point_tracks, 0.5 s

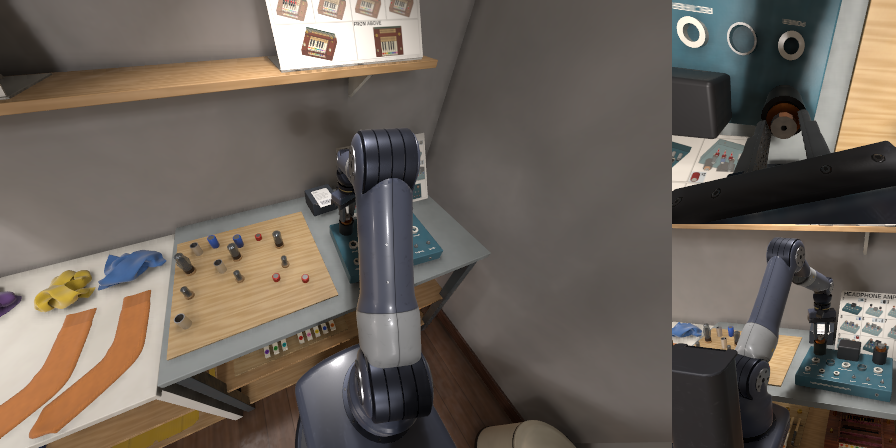R 40 -31 841, 0 70 72, -75 47 -46, 35. Base. Camera 1567, 0 -70 -72
0: (347.1, 188.3, 0.755)
1: (351.2, 211.3, 0.853)
2: (340.3, 218.1, 0.828)
base: (0.000, 0.000, 0.000)

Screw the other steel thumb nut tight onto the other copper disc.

0: (347.1, 188.1, 0.755)
1: (343.9, 209.6, 0.860)
2: (347.9, 219.6, 0.823)
